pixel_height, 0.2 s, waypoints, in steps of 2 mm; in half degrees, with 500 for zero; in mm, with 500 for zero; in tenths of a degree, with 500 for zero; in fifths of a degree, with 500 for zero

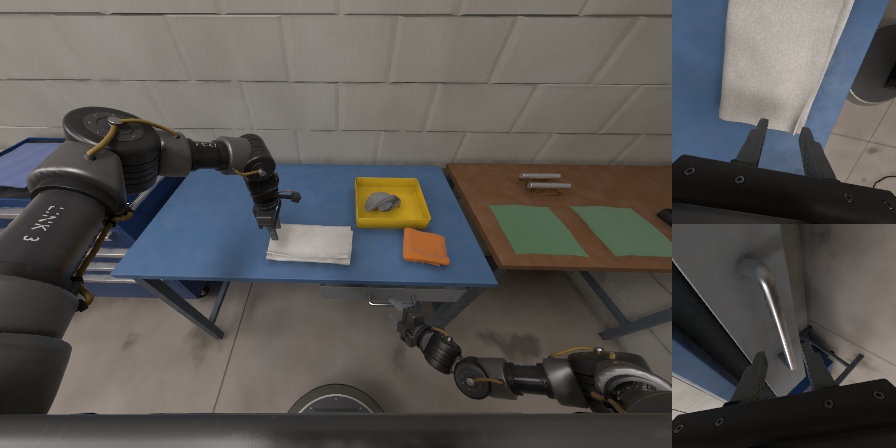R 196 773 302, -41 50 76, -1 83 -55, 44. L -199 567 479, 0 100 -1, -1 -1 -100, 40. Base. Head 0 48. Camera 1516, 0 74 67, 100 0 0

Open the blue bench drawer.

R390305364500500500500 L275230474 B500500500
